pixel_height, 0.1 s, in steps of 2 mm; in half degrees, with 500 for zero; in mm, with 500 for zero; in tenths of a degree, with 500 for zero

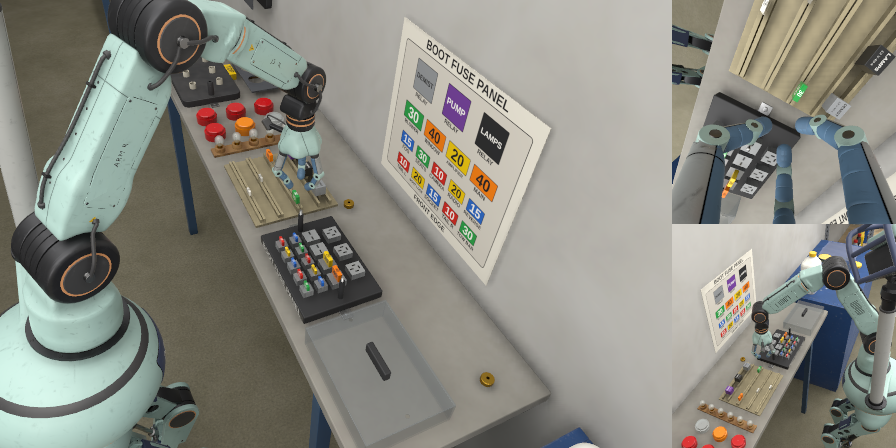R -30 758 936, 1 100 0, 90 -1 44, 30, tips 0 -23 146, 20 11 146, -20 12 147. Base. Camera 1753, 5 69 72, 100 -7 0

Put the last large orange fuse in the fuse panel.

R291166497501500500501t500500500i500500499m500500500
